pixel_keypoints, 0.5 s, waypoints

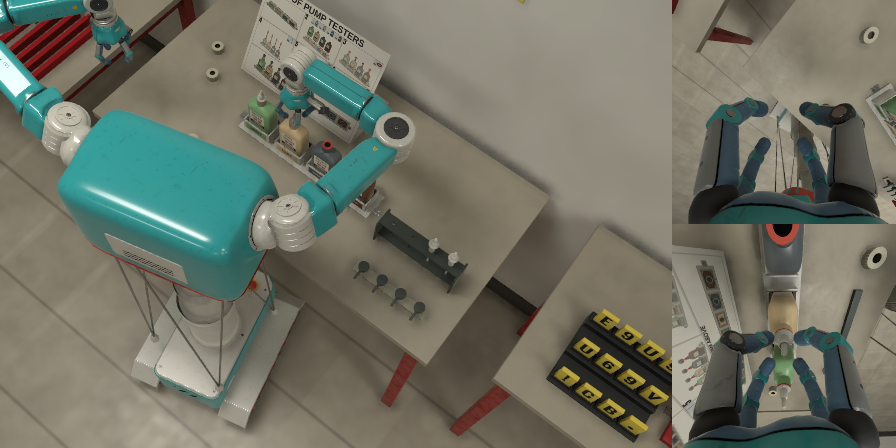R -107 -289 1898, -9 41 91, -99 7 -13, 34, tips 0 -24 123, 23 0 123, 0 24 123, -24 0 123. L -563 -441 1853, -6 43 90, 60 -71 37, 50, tips 0 31 123, 32 0 123, 0 -32 123, -31 0 123. Base. Camera 1796, 4 -42 -91

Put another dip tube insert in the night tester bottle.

R489322472497365472474357475t500500500i500500500m500500500r500500500 L271196500292230501271258499t500500500i500500500m500499500r499500500 B500500500
